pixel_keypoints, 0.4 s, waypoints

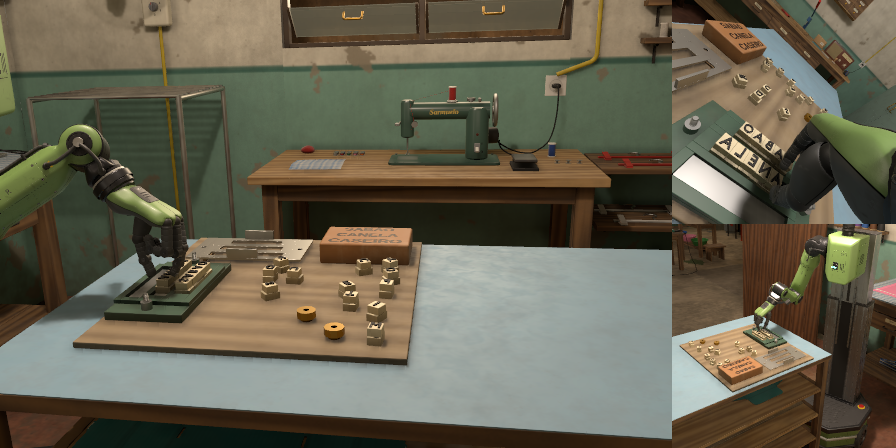R -278 71 1036, 4 99 16, 98 -1 -18, 12, tips 14 28 124, 15 66 125, 6 43 74, -10 41 66. Base. Camera 407, -3 -96 -27

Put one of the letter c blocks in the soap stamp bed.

R416431524411536536432537535t500500500i499500500m500500500r500500500 B500500500
